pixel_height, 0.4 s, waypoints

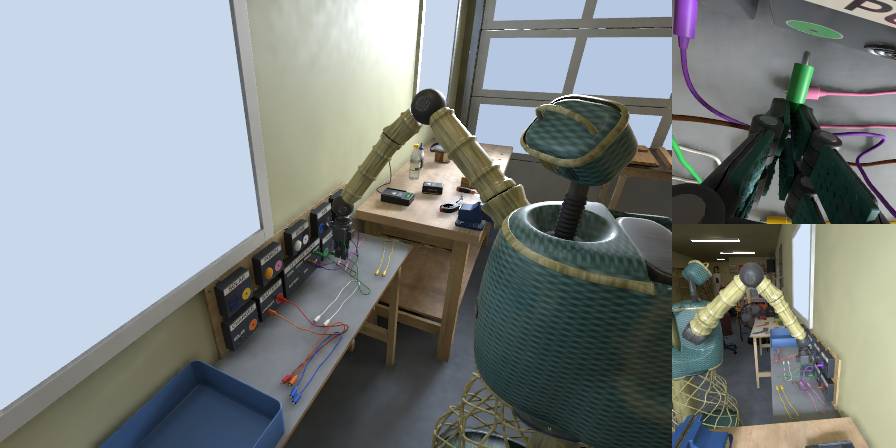R 4 866 1320, -4 100 2, 51 0 86, 5. Base. Camera 942, -1 48 88, 100 2 0

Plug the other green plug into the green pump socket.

R338253074500500500495 B500500500
